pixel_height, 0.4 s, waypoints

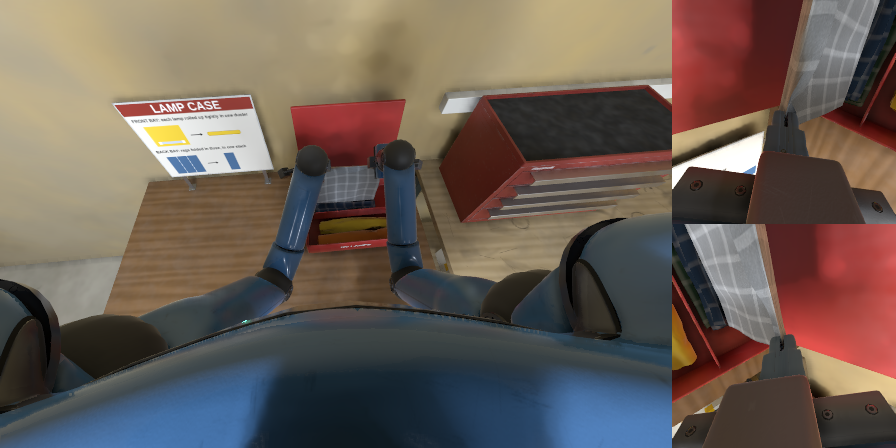R 135 581 521, -6 80 60, -7 -60 80, 2. L -67 580 503, -5 80 60, 7 60 -80, 2. Base. Head -6 63. Camera 834, 0 89 46, 100 0 0

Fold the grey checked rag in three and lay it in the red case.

R375161263502500500501 L315165264502500500501 B500500500
